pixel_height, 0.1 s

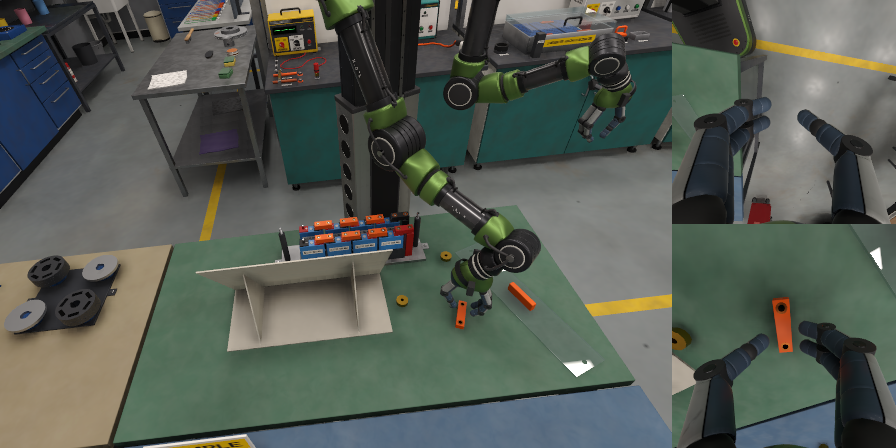R 260 812 539, 0 100 0, 95 0 -32, 32, tips 0 -25 145, 12 24 146, -12 25 146. L 692 593 941, 0 100 0, 99 0 16, 29, tips 0 24 145, 12 -22 146, -12 -22 146. Base. Camera 859, -5 69 73, 100 7 0

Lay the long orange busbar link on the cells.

R461310024500500500493t500503500i500497500m500496500 L595133266500500500500t500500500i500500500m500500500 B500500500
